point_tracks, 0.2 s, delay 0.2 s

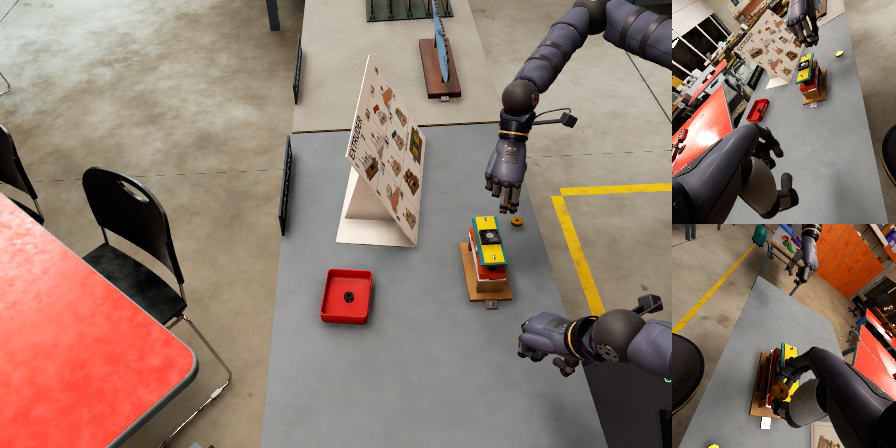R 373 -46 1346, 8 71 70, -32 68 -66, 18, tips 15 30 124, 24 64 125, 6 63 125, -10 42 56, -22 41 52. L 353 227 1055, 7 71 70, 57 55 -62, 13, tips 17 -27 106, 17 -68 108, 7 -43 74, -10 -40 66, -21 -39 59. Base. Camera 1923, -7 -71 -70
0: (515.4, 157.8, 1.262)
1: (509.7, 195.7, 1.359)
2: (507.2, 207.4, 1.334)
3: (0.015, 0.030, 0.124)
4: (0.024, 0.064, 0.125)
5: (0.006, 0.063, 0.125)
6: (-0.010, 0.042, 0.056)
7: (-0.022, 0.041, 0.052)
10: (557.5, 314.2, 0.972)
11: (552.6, 364.7, 1.045)
12: (537.3, 351.2, 1.065)
13: (0.017, -0.027, 0.106)
14: (0.017, -0.068, 0.108)
15: (0.007, -0.043, 0.074)
16: (-0.010, -0.040, 0.066)
17: (-0.021, -0.039, 0.059)
base: (0.000, 0.000, 0.000)

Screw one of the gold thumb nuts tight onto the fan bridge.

0: (505.3, 189.9, 1.204)
1: (497.6, 229.7, 1.296)
2: (499.3, 237.8, 1.280)
3: (0.017, 0.047, 0.119)
4: (0.023, 0.055, 0.123)
5: (0.006, 0.055, 0.122)
6: (-0.010, 0.043, 0.056)
7: (-0.022, 0.042, 0.051)
10: (557.4, 314.4, 0.972)
11: (552.5, 364.8, 1.045)
12: (537.2, 351.4, 1.066)
13: (0.018, -0.027, 0.106)
14: (0.018, -0.068, 0.108)
15: (0.007, -0.043, 0.075)
